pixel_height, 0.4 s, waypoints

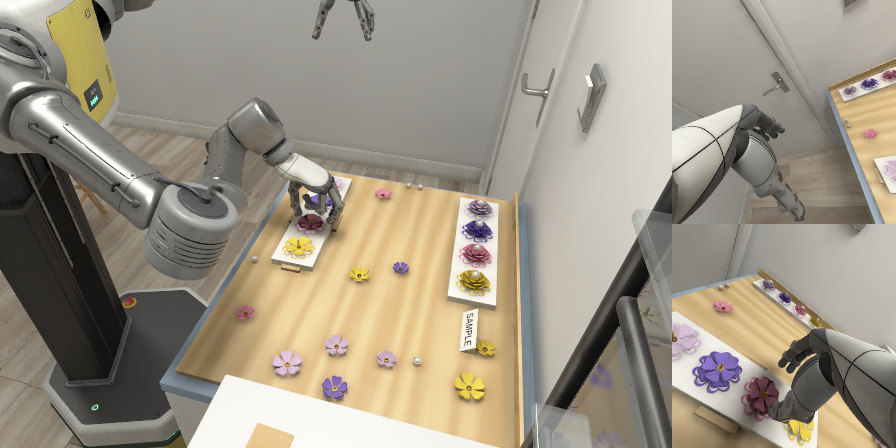R -37 628 799, 1 100 0, 96 -1 -27, 55, tips 13 15 134, 26 86 136, 7 86 136, -11 43 71. L 19 366 1148, 0 100 0, -100 0 -9, 104, tips 9 10 133, 25 -112 135, 6 -113 135, -11 -113 131. Base. Camera 702, 1 64 77, 100 -1 0

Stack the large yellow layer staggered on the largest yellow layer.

R357249081500503500503t500499500i500501500m500502500r500500500 L341033336500500500500 B500500500
